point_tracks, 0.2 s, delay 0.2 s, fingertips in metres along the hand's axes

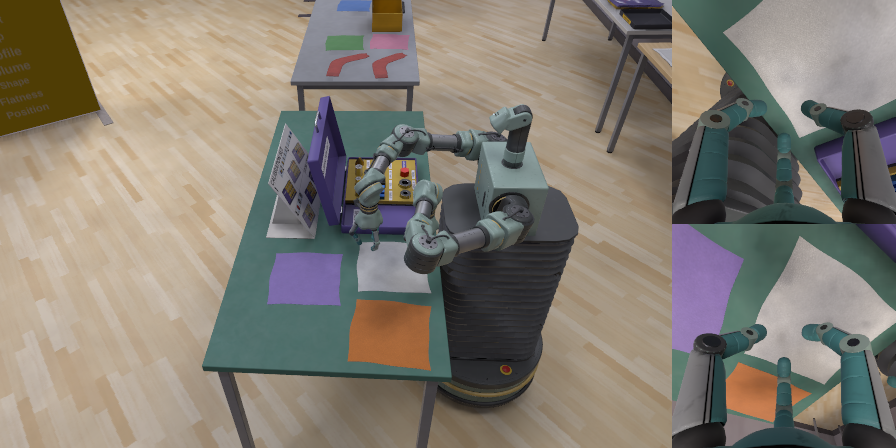R 116 63 1815, 4 75 66, 100 2 -9, 46, tips 0 -31 146, 27 16 146, -27 16 147. L 302 81 1798, 3 76 65, -100 -2 8, 46, tips 0 31 147, 27 -15 147, -27 -15 147. Base. Camera 1354, -4 -75 -66
0: (367.9, 214.9, 1.736)
1: (358.4, 240.5, 1.818)
2: (377.3, 241.0, 1.812)
3 thumb: (0.000, -0.031, 0.146)
4 index: (0.027, 0.016, 0.146)
5 middle: (-0.027, 0.016, 0.147)
10: (424.0, 220.2, 1.719)
11: (411.8, 246.0, 1.801)
12: (430.8, 246.5, 1.795)
13 thumb: (0.000, 0.031, 0.147)
14 index: (0.027, -0.015, 0.147)
15 middle: (-0.027, -0.015, 0.147)
base: (0.000, 0.000, 0.000)

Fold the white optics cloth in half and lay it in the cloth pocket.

0: (367.8, 217.1, 1.740)
1: (358.4, 242.6, 1.822)
2: (377.1, 243.0, 1.816)
3 thumb: (0.000, -0.030, 0.146)
4 index: (0.028, 0.017, 0.146)
5 middle: (-0.027, 0.015, 0.147)
10: (423.6, 221.8, 1.724)
11: (411.4, 247.4, 1.806)
12: (430.5, 247.9, 1.801)
